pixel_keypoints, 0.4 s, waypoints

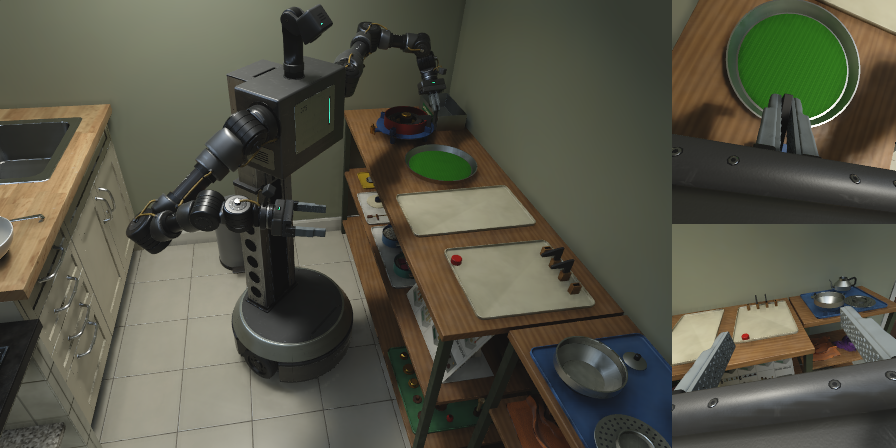R -38 -10 1201, 100 7 6, 1 50 -86, 110. L 434 -501 2045, 20 98 0, -94 20 -27, 8. Base. Camera 1061, 2 -79 -62

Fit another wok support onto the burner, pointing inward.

R437488500 L590284510586324510589324506 B500500500
